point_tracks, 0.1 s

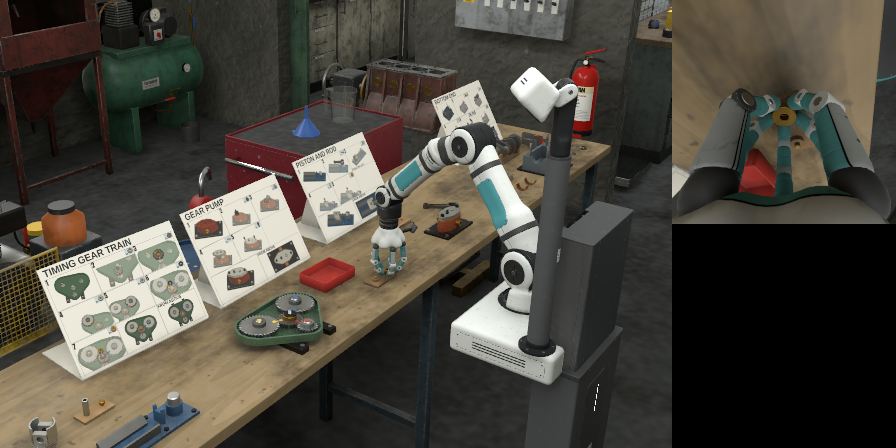R 162 142 2673, -1 91 41, -37 38 -85, 26, tips 0 -21 147, 20 -7 148, 13 17 148, -12 17 147, -19 -6 148. Base. Camera 1247, 0 -91 -41
0: (387.4, 233.4, 2.624)
1: (388.6, 264.8, 2.693)
2: (383.9, 270.9, 2.654)
3: (0.000, -0.021, 0.147)
4: (0.020, -0.007, 0.148)
5: (0.013, 0.017, 0.148)
6: (-0.012, 0.017, 0.147)
7: (-0.019, -0.006, 0.148)
base: (0.000, 0.000, 0.000)

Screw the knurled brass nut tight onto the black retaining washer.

0: (387.5, 230.7, 2.621)
1: (387.8, 263.3, 2.683)
2: (384.8, 267.2, 2.658)
3: (0.000, 0.004, 0.133)
4: (-0.011, 0.003, 0.126)
5: (-0.007, -0.010, 0.125)
6: (0.007, -0.010, 0.125)
7: (0.011, 0.004, 0.126)
